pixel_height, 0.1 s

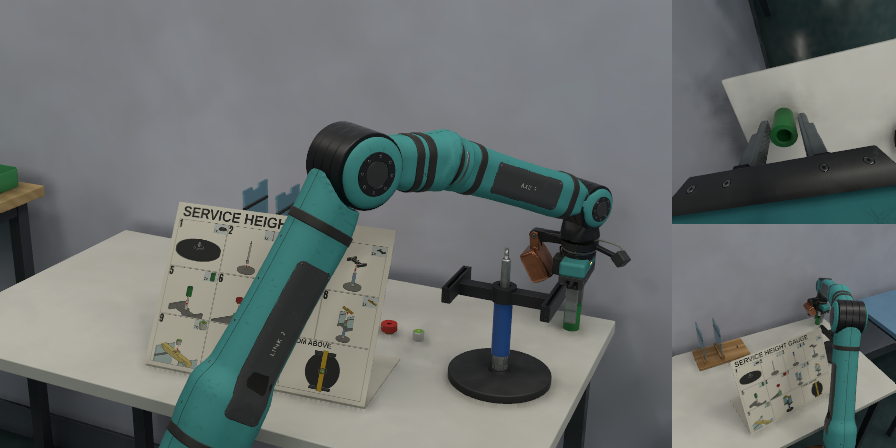R 462 806 1757, 0 100 0, -43 0 -90, 39. Camera 840, 0 34 94, 100 0 0

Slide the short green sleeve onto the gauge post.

R572311035500500500469
